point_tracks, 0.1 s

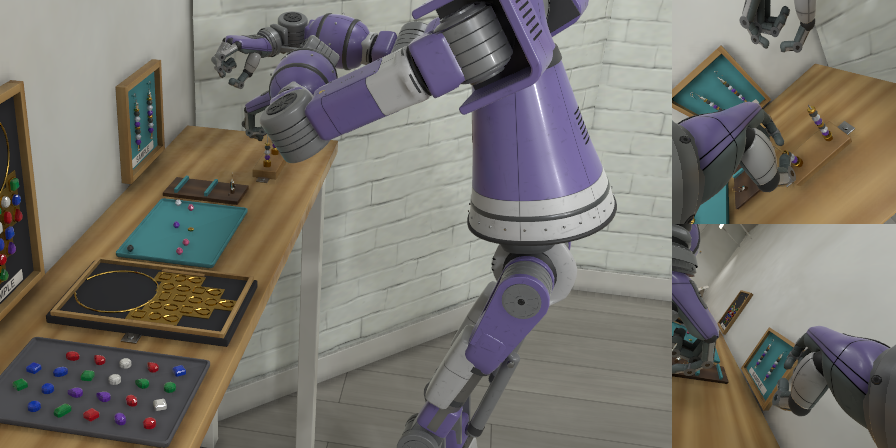R -236 -299 1900, -50 86 -11, -50 -39 -77, 8, tips 17 31 106, 18 64 108, 6 43 74, -10 40 66. L -141 -163 1834, -5 90 44, 94 19 -28, 7, tips 18 -31 106, 18 -63 108, 7 -43 72, -10 -40 64. Base. Camera 729, 4 -90 -44
0: (252.2, 33.8, 1.914)
1: (226.9, 84.7, 1.911)
2: (219.0, 77.9, 1.890)
3: (0.017, 0.031, 0.106)
4: (0.018, 0.064, 0.108)
5: (0.006, 0.043, 0.074)
6: (-0.010, 0.040, 0.066)
10: (266.5, 86.2, 1.781)
11: (271.9, 144.2, 1.830)
12: (259.5, 142.0, 1.838)
13: (0.018, -0.031, 0.106)
14: (0.018, -0.063, 0.108)
15: (0.007, -0.043, 0.072)
16: (-0.010, -0.040, 0.064)
base: (0.000, 0.000, 0.000)

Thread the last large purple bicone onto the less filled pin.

0: (252.2, 33.7, 1.913)
1: (227.0, 84.6, 1.911)
2: (219.1, 77.8, 1.889)
3: (0.017, 0.030, 0.106)
5: (0.006, 0.043, 0.075)
6: (-0.010, 0.040, 0.067)
10: (266.2, 69.8, 1.765)
11: (271.7, 128.8, 1.814)
12: (259.0, 126.5, 1.822)
13: (0.018, -0.031, 0.107)
14: (0.018, -0.063, 0.107)
15: (0.007, -0.043, 0.073)
16: (-0.010, -0.041, 0.066)
